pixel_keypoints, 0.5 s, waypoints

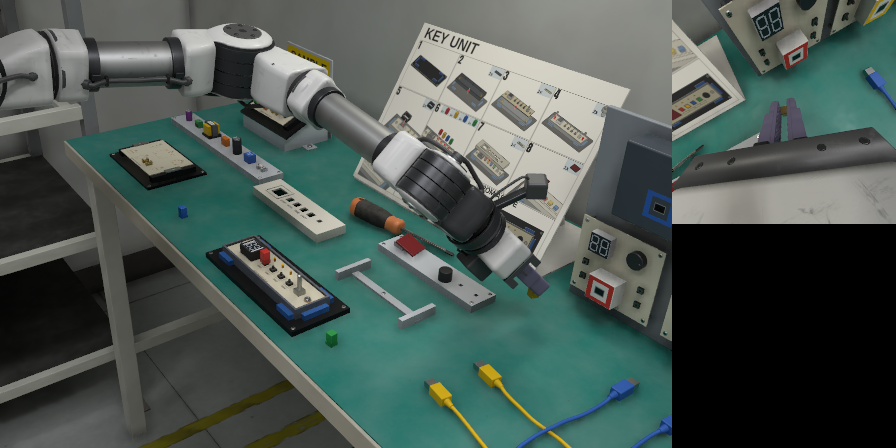R 256 74 967, 65 52 55, 31 47 -82, 10. Base. Camera 602, 2 -87 -49

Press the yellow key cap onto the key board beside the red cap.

R508449580567544527564556536 B500500500
